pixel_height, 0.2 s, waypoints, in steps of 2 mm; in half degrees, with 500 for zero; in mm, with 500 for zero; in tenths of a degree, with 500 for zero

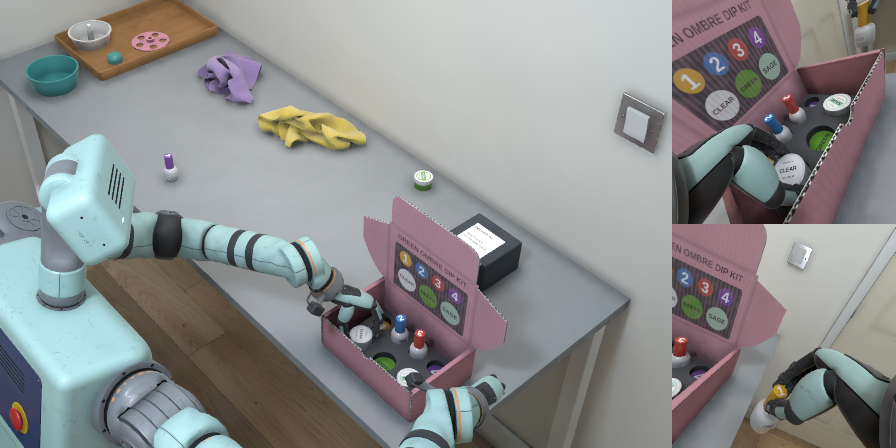R 224 1191 906, -5 91 41, 85 -18 50, 12, tips 12 25 105, 18 50 106, 3 49 105. L 44 1273 1120, 7 97 -22, -95 0 -31, 36, tips 13 -14 104, 18 -62 105, 4 -63 105. Base. Camera 2070, 0 67 75, 100 0 0

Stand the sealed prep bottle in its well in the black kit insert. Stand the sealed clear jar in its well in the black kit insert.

R475400440500500500488t502517495i499488496m500496498 L360334397500500500485t502483497i499510498m500505499 B500500500
